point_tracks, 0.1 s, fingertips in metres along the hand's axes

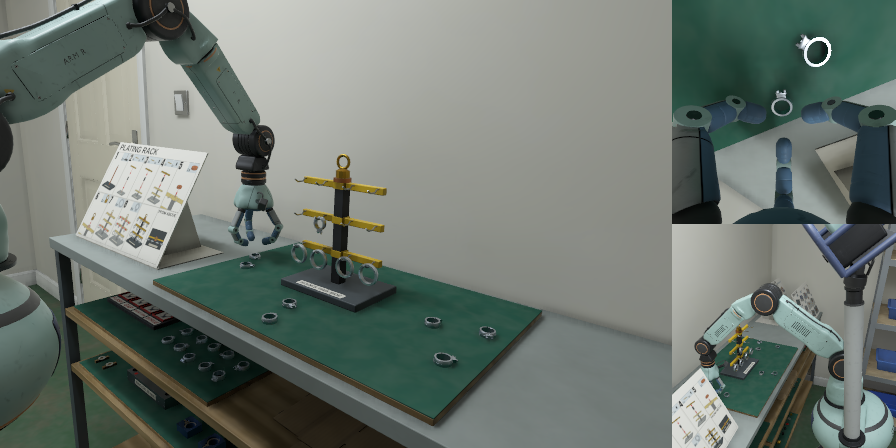R -203 48 1106, -4 97 23, -99 -7 11, 40, tips 0 -28 132, 24 14 132, -24 14 133. Base. Camera 356, 4 -97 -23
0: (252.7, 194.2, 1.078)
1: (264.6, 243.1, 1.102)
2: (241.0, 241.4, 1.109)
3 thumb: (0.000, -0.028, 0.132)
4 index: (0.024, 0.014, 0.132)
5 middle: (-0.024, 0.014, 0.133)
base: (0.000, 0.000, 0.000)

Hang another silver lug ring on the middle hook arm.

0: (253.0, 197.5, 1.081)
1: (264.9, 246.1, 1.106)
2: (241.2, 244.5, 1.111)
